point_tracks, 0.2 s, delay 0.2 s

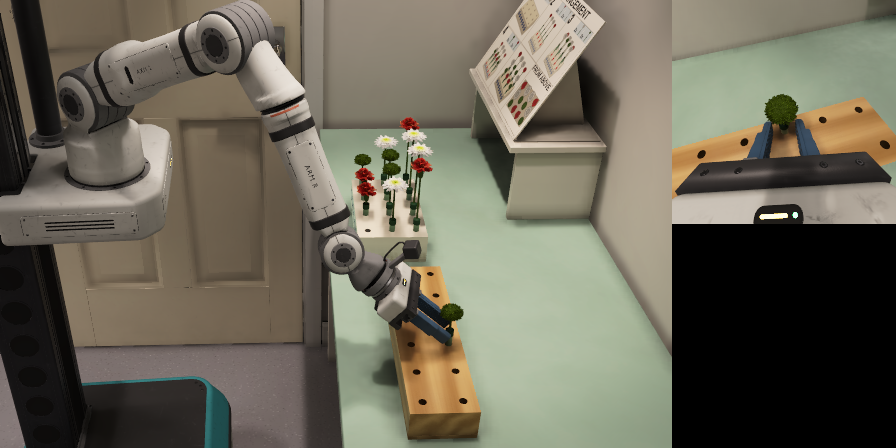R 179 174 1348, 77 60 22, -16 52 -84, 32. Base. Camera 1750, 2 -85 -53
0: (387.7, 285.1, 1.321)
1: (442.1, 317.0, 1.369)
2: (440.6, 336.4, 1.326)
base: (0.000, 0.000, 0.000)

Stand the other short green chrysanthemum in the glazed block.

0: (394.8, 290.6, 1.325)
1: (448.8, 322.3, 1.374)
2: (447.5, 341.7, 1.330)
